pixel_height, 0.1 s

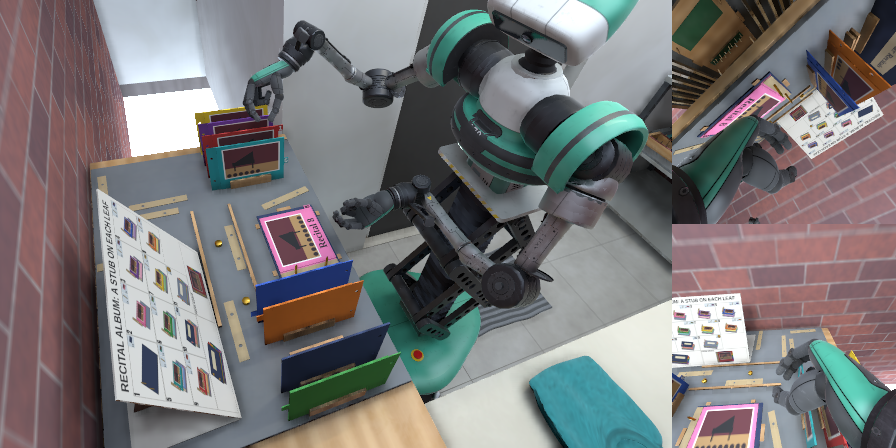R -111 594 868, 5 79 -61, -100 2 -5, 17, tips 15 31 124, 23 64 125, 7 64 125, -10 40 65, -21 39 59. L 97 707 682, -79 -51 -33, 47 -86 20, 26, tips 15 -27 124, 24 -67 126, 6 -68 125, -10 -40 66, -21 -39 59. Base. Camera 868, 8 74 67, 99 -11 0

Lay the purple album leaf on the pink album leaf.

R264107272501533499497t500504500i500498500m500498500r500500499l500500499 L340208156500500500501t500500500i500500500m500500500r500500500l500500500 B500500500
